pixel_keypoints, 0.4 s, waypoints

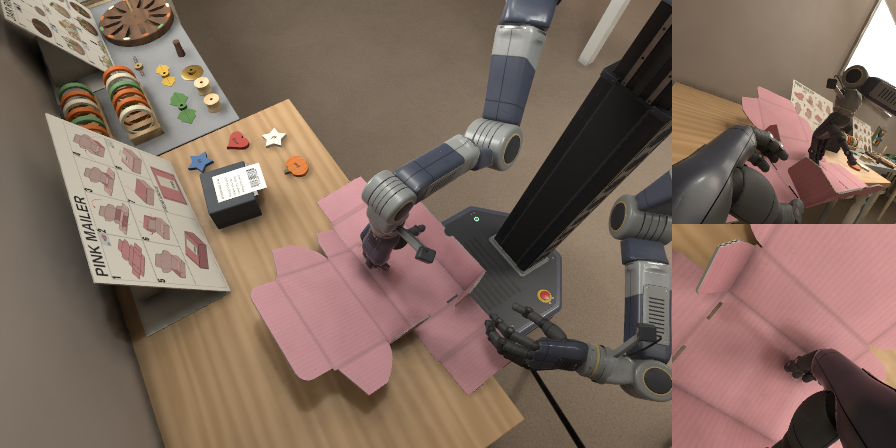R 140 50 856, 56 2 83, -61 68 40, 96, tips 15 -12 123, 21 106 124, 4 106 125, -13 107 121, -28 104 102. L 329 171 762, -52 -54 67, 85 -25 46, 53, tips 15 -19 124, 21 -84 125, 4 -90 125, -12 -84 122, -28 -79 110. Base. Camera 832, -5 -48 -87

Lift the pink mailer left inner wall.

R537541528584507517549560524t500500500i502511494m499517497r500499500 L743706470688639486671647485t500492499i500511500m500508500r500506499l500500500 B500500500
